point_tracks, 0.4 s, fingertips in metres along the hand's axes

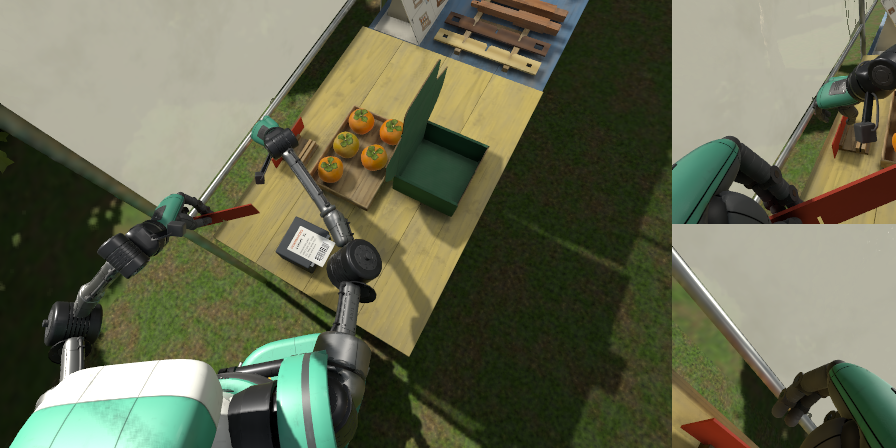R -181 -239 1035, 21 -5 98, -84 -52 16, 40, tips 15 19 125, 24 74 126, 7 74 126, -10 40 66, -22 39 59. L -299 -18 809, 42 15 90, 25 93 -27, 0, tips 15 -38 124, 24 -51 125, 7 -51 125, -10 -42 56, -22 -42 51. Base. Camera 1809, -10 -33 -94
0: (255.6, 133.6, 0.918)
1: (281.6, 146.7, 1.031)
2: (265.2, 136.8, 1.040)
3 thumb: (0.015, 0.019, 0.125)
4 index: (0.024, 0.074, 0.126)
5 middle: (0.007, 0.074, 0.126)
6 ring: (-0.010, 0.040, 0.066)
7 little: (-0.022, 0.039, 0.059)
10: (159.8, 205.0, 0.702)
11: (205.6, 219.2, 0.807)
12: (204.3, 211.1, 0.812)
13 thumb: (0.015, -0.038, 0.124)
14 index: (0.024, -0.051, 0.125)
15 middle: (0.007, -0.051, 0.125)
16 ring: (-0.010, -0.042, 0.056)
17 little: (-0.022, -0.042, 0.051)
base: (0.000, 0.000, 0.000)

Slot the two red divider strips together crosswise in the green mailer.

0: (253.0, 135.9, 0.944)
1: (280.5, 144.8, 1.055)
2: (264.0, 136.1, 1.065)
6 ring: (-0.010, 0.040, 0.065)
7 little: (-0.021, 0.039, 0.059)
10: (159.7, 205.0, 0.702)
11: (205.5, 219.2, 0.807)
12: (204.2, 211.1, 0.812)
13 thumb: (0.017, -0.055, 0.117)
14 index: (0.021, -0.042, 0.122)
15 middle: (0.006, -0.043, 0.121)
16 ring: (-0.011, -0.042, 0.056)
17 little: (-0.021, -0.041, 0.051)
